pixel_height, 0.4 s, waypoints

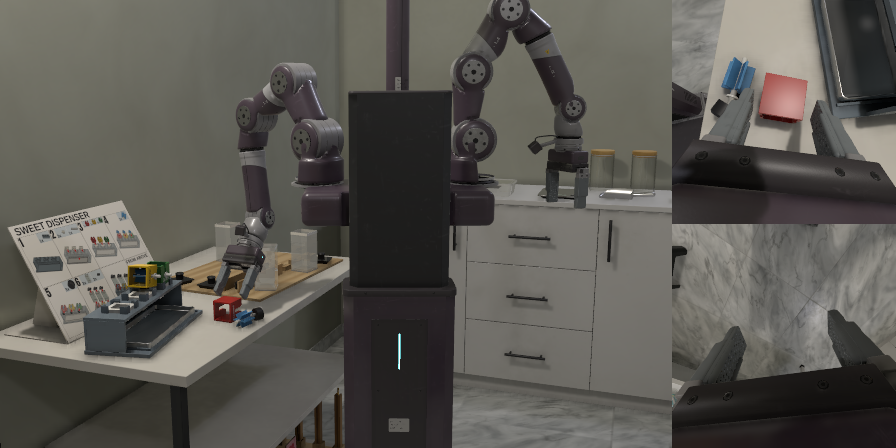R 558 293 1825, 0 100 0, -37 0 93, 94. L -271 524 1857, -29 73 -62, -91 0 42, 66. Base. Camera 592, 0 19 98, 100 1 0

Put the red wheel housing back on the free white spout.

R565199299 L230309021499502502500 B500500500
